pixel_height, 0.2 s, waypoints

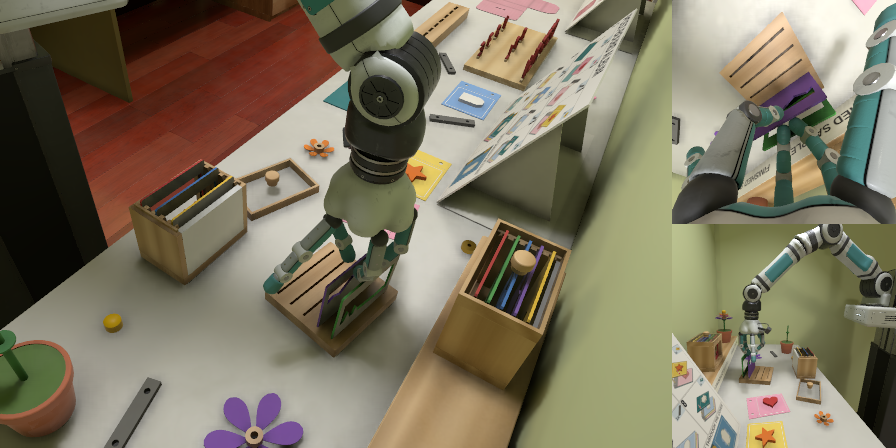R 77 481 421, 0 100 0, 74 0 -67, 12, tips 0 -14 146, 113 -37 129, 9 11 147, -9 11 146, -113 -36 129. Camera 593, 7 70 71, 99 -10 0

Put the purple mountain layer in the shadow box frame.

R358260110500500500492t500504500i500500500m497496500r503496500l500500500
